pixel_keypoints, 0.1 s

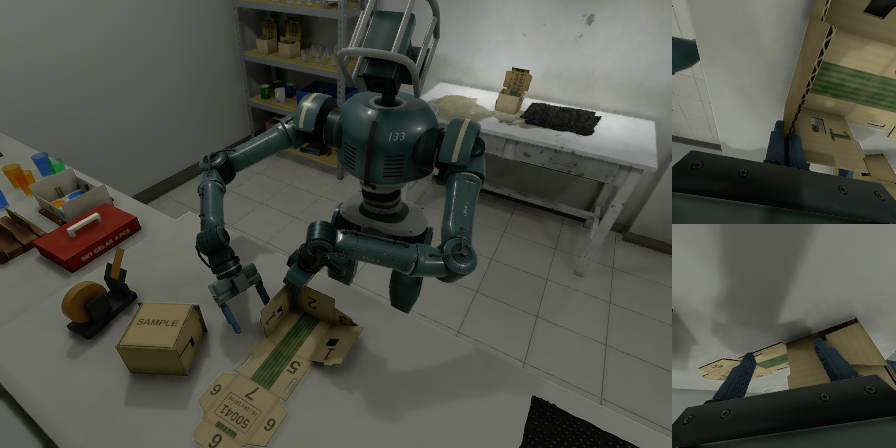R -199 226 913, 42 90 15, 72 -43 55, 81. L -99 161 940, -33 62 71, -50 53 -69, 2. Base. Camera 782, 0 -79 -62

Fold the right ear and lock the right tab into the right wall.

R401570513399654507439623500 L473556503458598507461593501 B500500500
